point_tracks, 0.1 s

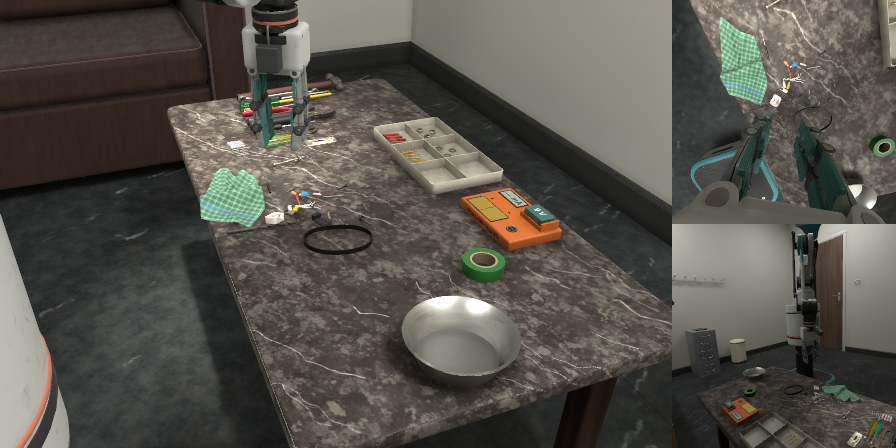R -82 -142 976, 1 84 53, 98 11 -19, 39. Camera 1000, -1 -84 -54
0: (276.3, 51.1, 0.912)
1: (262.4, 127.7, 0.982)
2: (299.9, 130.8, 0.971)

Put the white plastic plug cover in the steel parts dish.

0: (265.5, 72.1, 0.941)
1: (253.3, 144.4, 1.013)
2: (288.5, 149.1, 0.997)
